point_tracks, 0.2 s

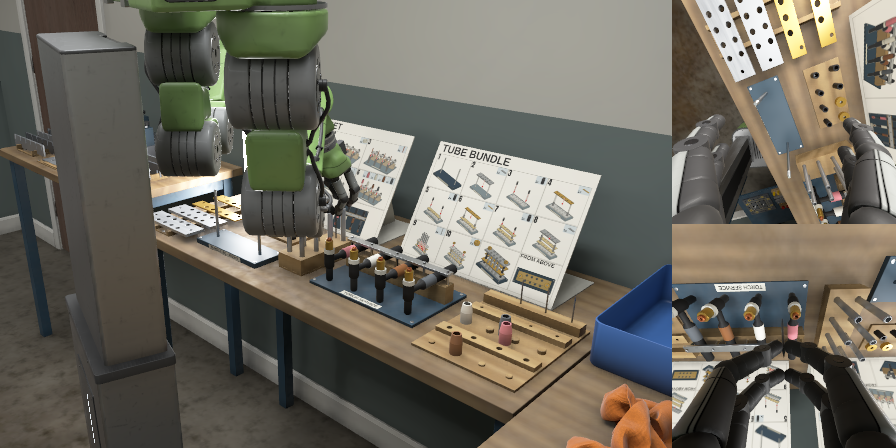R 10 -41 1483, 25 79 56, -71 -25 66, 0, tips 18 -8 146, 18 8 147, -18 7 146, -18 -7 146. L -256 -158 1717, 0 93 36, 92 -14 37, 126, tips 18 74 147, 18 -74 147, -18 -74 147, -18 74 147. Base. Camera 1529, 0 -93 -35
0: (325.7, 157.3, 1.416)
1: (343.0, 205.0, 1.477)
2: (336.3, 202.9, 1.490)
3: (0.018, -0.008, 0.146)
4: (0.018, 0.008, 0.147)
5: (-0.018, 0.007, 0.146)
6: (-0.018, -0.007, 0.146)
10: (230.7, 112.8, 1.674)
11: (261.2, 157.0, 1.743)
12: (204.7, 163.2, 1.690)
13: (0.018, 0.074, 0.147)
14: (0.018, -0.074, 0.147)
15: (-0.018, -0.074, 0.147)
16: (-0.018, 0.074, 0.147)
base: (0.000, 0.000, 0.000)

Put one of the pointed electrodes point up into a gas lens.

0: (323.9, 157.4, 1.419)
1: (341.0, 204.9, 1.480)
2: (334.4, 202.7, 1.493)
3: (0.018, -0.006, 0.145)
4: (0.018, 0.005, 0.146)
5: (-0.018, 0.005, 0.145)
6: (-0.018, -0.005, 0.145)
10: (230.8, 112.7, 1.674)
11: (261.3, 156.9, 1.743)
12: (204.8, 163.2, 1.690)
